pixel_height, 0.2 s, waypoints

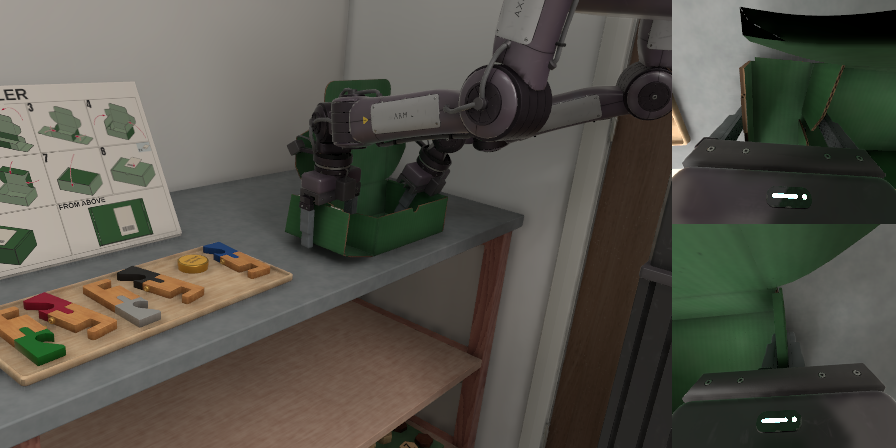R 177 400 1306, -33 90 30, 68 0 74, 9. L 16 390 1097, 1 100 7, 68 -6 73, 100. Base. Camera 422, 2 32 95, 100 -8 0

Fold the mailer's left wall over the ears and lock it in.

R402211016501500500491 L331232031501500500492 B500500500
